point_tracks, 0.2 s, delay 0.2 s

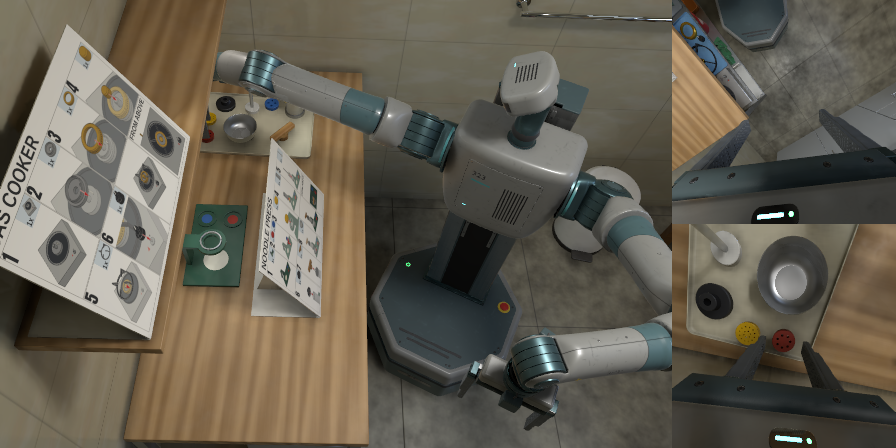R -426 -321 1914, -3 54 84, 7 84 -54, 67. L 317 363 1160, -4 54 84, 89 40 -22, 128. Base. Camera 1505, 4 -54 -84
0: (198.7, 98.6, 1.813)
1: (205.5, 115.3, 1.937)
2: (204.3, 135.0, 1.890)
10: (512.0, 386.9, 1.059)
11: (530.5, 423.1, 1.144)
12: (459.5, 388.5, 1.176)
base: (0.000, 0.000, 0.000)

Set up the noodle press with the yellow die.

0: (197.5, 99.7, 1.817)
1: (204.1, 116.3, 1.941)
2: (202.7, 136.0, 1.895)
10: (512.5, 387.2, 1.059)
11: (530.8, 423.3, 1.144)
12: (459.9, 388.7, 1.176)
